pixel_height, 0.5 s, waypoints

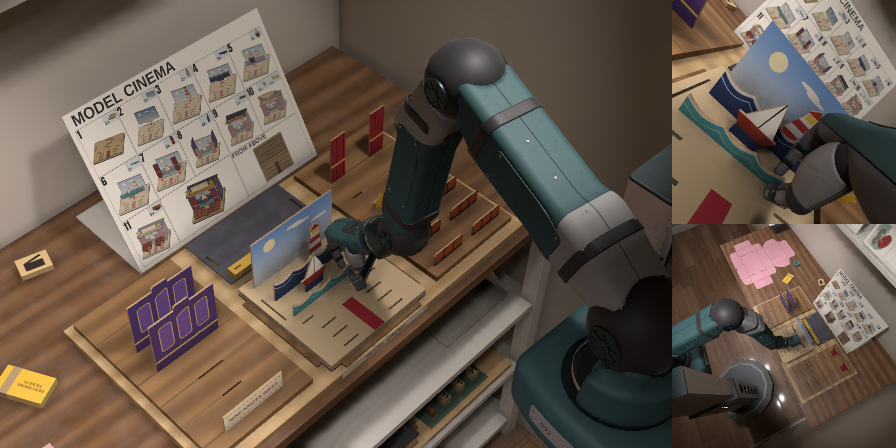R 16 1328 1154, 2 99 13, -66 -8 75, 3, tips 15 33 125, 15 61 126, 6 42 71. Base. Camera 1380, 0 73 69, 100 0 0

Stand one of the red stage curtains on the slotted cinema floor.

R346242093501500499499t500501500i500500500m500501503 B500500500
